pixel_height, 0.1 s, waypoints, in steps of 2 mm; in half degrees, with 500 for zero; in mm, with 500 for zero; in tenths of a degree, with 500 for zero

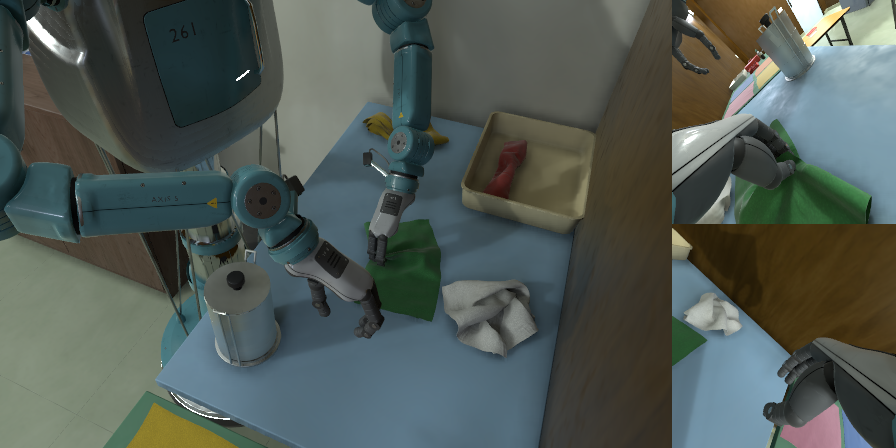R 10 589 424, 0 100 0, 91 0 -42, 41, tips 15 19 124, 21 75 125, 4 75 125. L 88 768 706, -2 100 -5, 35 5 94, 0, tips 17 -45 121, 22 -59 125, 5 -59 124. Base. Camera 1582, 0 70 72, 100 0 0

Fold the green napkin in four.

R343316496500500500499t500501500i500499500m500499500 L379253406501500500500t501484493i498515494m500505498 B500500500
